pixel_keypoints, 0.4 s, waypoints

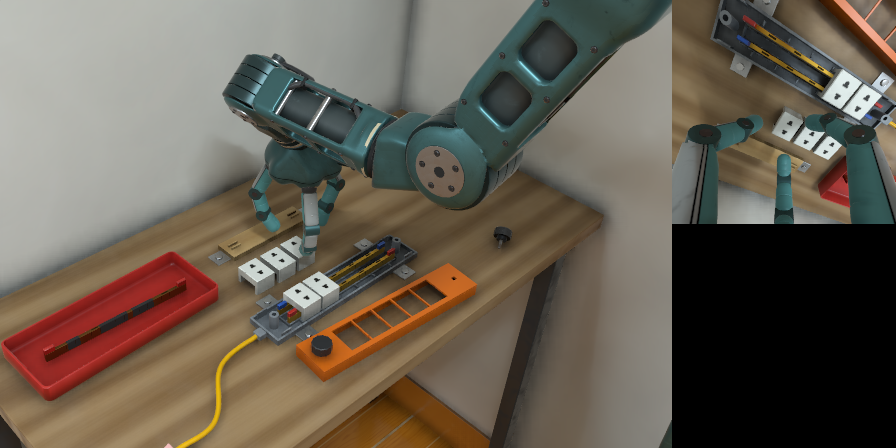R -48 5 1103, -5 79 61, -72 39 -57, 58, tips 0 -37 152, 32 19 153, -32 18 152. Base. Camera 733, 5 -79 -61

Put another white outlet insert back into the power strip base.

R466422518483514515443546518t500499500i500500500m500500500 B500500500
